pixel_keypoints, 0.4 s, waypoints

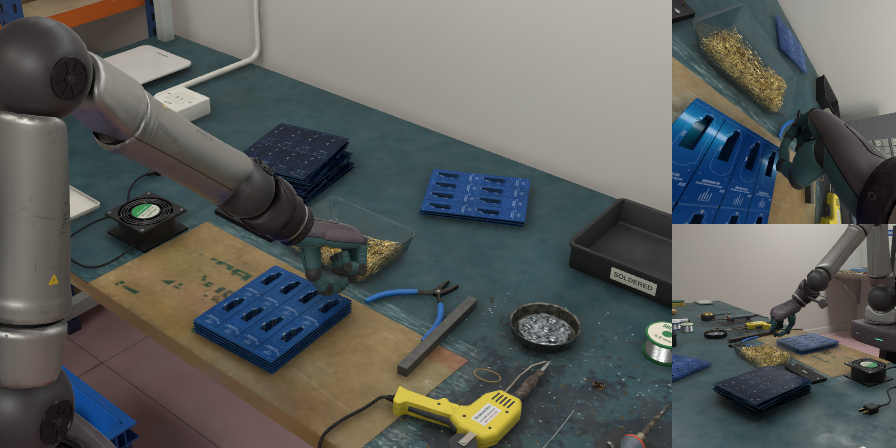R 10 97 1334, 24 91 33, 74 -39 54, 0, tips 17 40 107, 19 51 109, 6 45 63, -10 42 56, -22 42 51. Base. Camera 821, -1 -85 -53

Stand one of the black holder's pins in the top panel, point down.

R485488502t505522484i505479482m500499500r500499501l500500500 B500500500
